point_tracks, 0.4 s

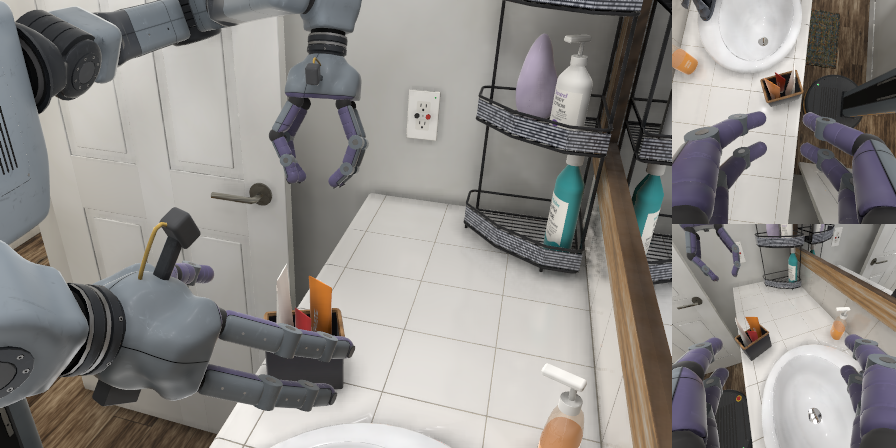R -76 99 551, 49 16 86, 80 32 -51, 151, tips 22 -87 176, 22 87 176, -22 87 176, -22 -87 176. L -29 -77 901, -8 99 12, -98 -10 19, 46, tips 22 33 176, 22 -32 176, -22 -32 176, -22 32 176. Camera 656, 0 -87 -48
0: (159.0, 328.5, 0.448)
1: (193.0, 293.7, 0.595)
2: (326.3, 369.6, 0.507)
3: (0.022, -0.087, 0.176)
4: (0.022, 0.087, 0.176)
5: (-0.022, 0.087, 0.176)
6: (-0.022, -0.087, 0.176)
10: (322.4, 93.9, 0.887)
11: (295.7, 171.4, 0.907)
12: (337.2, 175.0, 0.895)
13: (0.022, 0.033, 0.176)
14: (0.022, -0.032, 0.176)
15: (-0.022, -0.032, 0.176)
16: (-0.022, 0.032, 0.176)

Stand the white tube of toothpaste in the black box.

0: (159.2, 328.8, 0.448)
1: (193.2, 294.0, 0.595)
2: (326.5, 369.9, 0.507)
10: (324.7, 92.3, 0.893)
11: (298.0, 169.2, 0.914)
12: (339.2, 173.0, 0.902)
15: (-0.022, -0.033, 0.176)
